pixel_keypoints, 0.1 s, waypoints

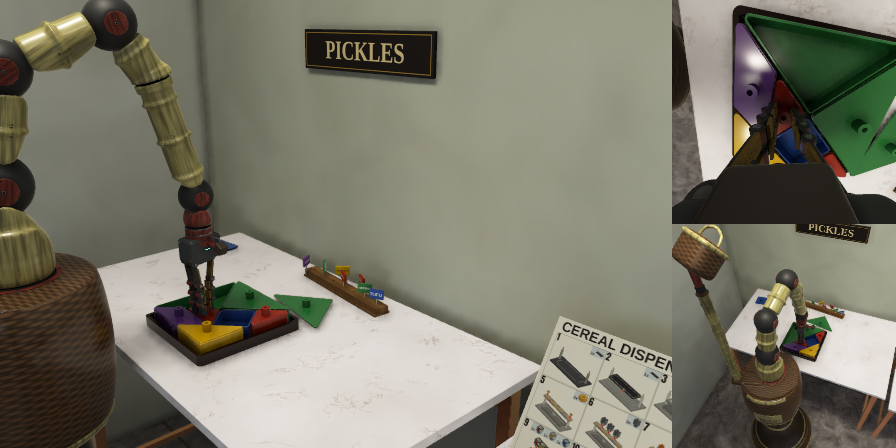R -323 197 1603, 1 95 31, 62 -25 75, 20. Base. Camera 757, -1 -95 -31

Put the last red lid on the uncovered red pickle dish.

R365551500360624496378613504 B501500500
